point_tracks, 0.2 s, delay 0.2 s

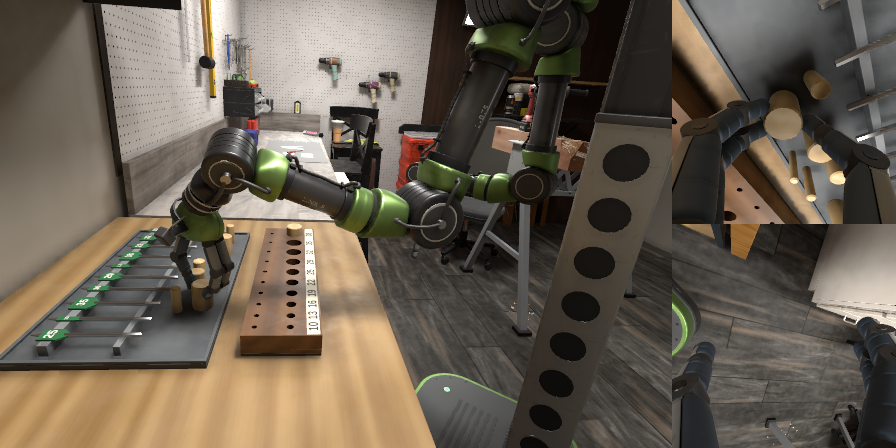R 233 54 1331, -33 77 55, -42 -64 64, 126, tips 0 -75 146, 12 74 147, -12 74 147. L -232 103 660, -6 94 34, -90 -20 38, 27, tips 0 23 146, 12 -21 147, -12 -21 147. Base. Camera 1177, 6 -94 -34
0: (417.2, 211.4, 1.265)
1: (413.5, 252.8, 1.284)
2: (391.0, 224.9, 1.378)
3: (0.000, -0.075, 0.146)
4: (0.012, 0.074, 0.147)
5: (-0.012, 0.074, 0.147)
10: (196.7, 217.1, 0.619)
11: (190.5, 279.2, 0.669)
12: (211.4, 286.2, 0.651)
13: (0.000, 0.023, 0.146)
14: (0.012, -0.021, 0.147)
15: (-0.012, -0.021, 0.147)
base: (0.000, 0.000, 0.000)

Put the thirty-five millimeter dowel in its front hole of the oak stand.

0: (417.2, 211.4, 1.265)
1: (413.5, 252.8, 1.285)
2: (391.0, 224.9, 1.378)
10: (196.6, 207.1, 0.615)
11: (194.4, 271.7, 0.661)
12: (207.3, 275.9, 0.650)
13: (0.000, -0.022, 0.116)
14: (0.012, 0.017, 0.126)
15: (-0.012, 0.016, 0.126)
